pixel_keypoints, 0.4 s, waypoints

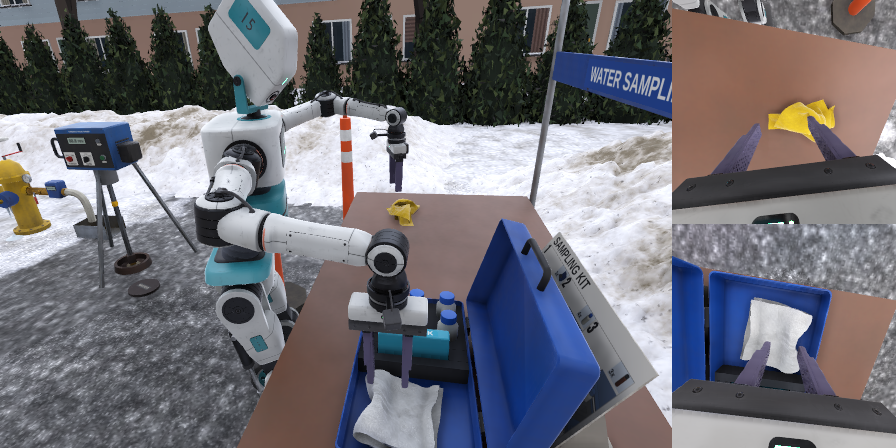R 95 280 723, 5 91 41, -98 -4 20, 50. L 232 -155 1536, 5 91 42, -10 -41 91, 86. Base. Camera 667, -5 -91 -42

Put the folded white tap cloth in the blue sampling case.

R563664506569743512553739501 L558395500
